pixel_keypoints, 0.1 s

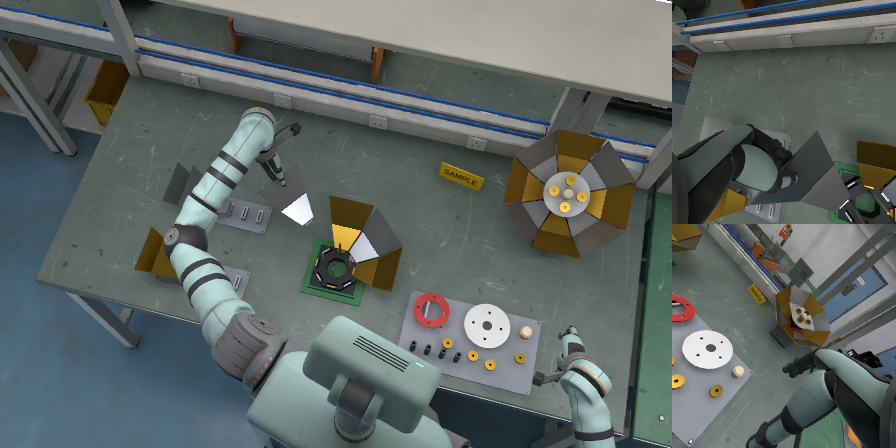R 482 283 1528, 2 41 91, 26 -88 39, 81, tips 13 -10 103, 17 85 106, 3 88 105. L -130 -101 1681, 43 76 48, 49 26 -84, 0, tips 13 -33 104, 20 -44 105, 6 -44 105. Base. Camera 1718, -1 -41 -91

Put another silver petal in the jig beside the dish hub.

R738673500718728500725662500t500500500i500503499 L441378504463444502460441502t501490496i499504498m499504498
